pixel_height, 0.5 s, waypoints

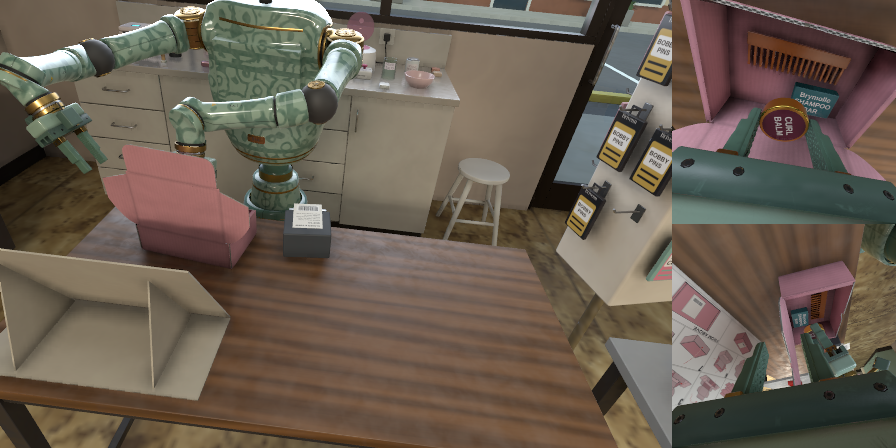R -505 454 829, 55 82 -12, 22 0 98, 40. L -311 566 853, -6 97 -23, 97 0 -23, 55. Base. Camera 686, 5 57 82, 100 -8 0

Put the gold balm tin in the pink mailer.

R092161231 L173205114500501501495 B500500500
